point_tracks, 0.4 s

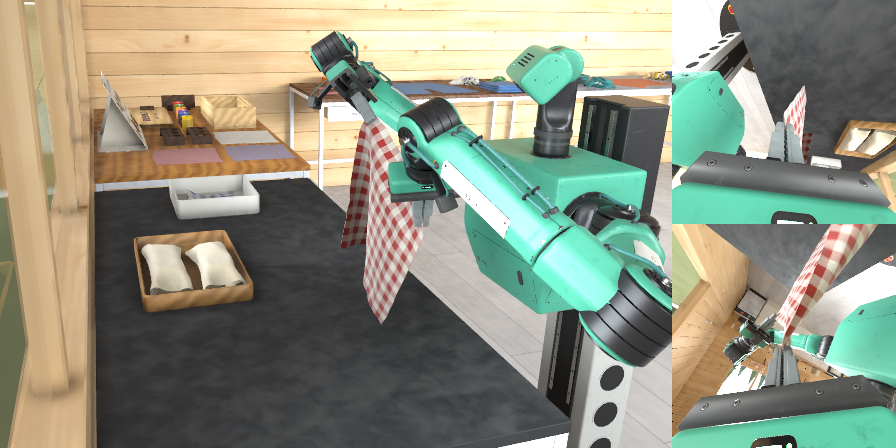R 67 -203 1321, 36 75 -55, 51 33 79, 2. L 143 -10 1147, 4 62 78, -100 8 -1, 2. Base. Camera 649, 2 -94 -33
0: (346.5, 78.8, 1.387)
1: (366.8, 115.5, 1.312)
2: (372.1, 120.7, 1.330)
10: (424.6, 168.6, 1.053)
11: (413.9, 217.8, 1.147)
12: (426.8, 216.8, 1.147)
base: (0.000, 0.000, 0.000)

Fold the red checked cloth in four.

0: (354.4, 96.1, 1.414)
1: (373.1, 127.6, 1.328)
2: (380.3, 130.9, 1.340)
10: (446.6, 149.1, 1.049)
11: (428.8, 208.9, 1.127)
12: (441.0, 208.3, 1.130)
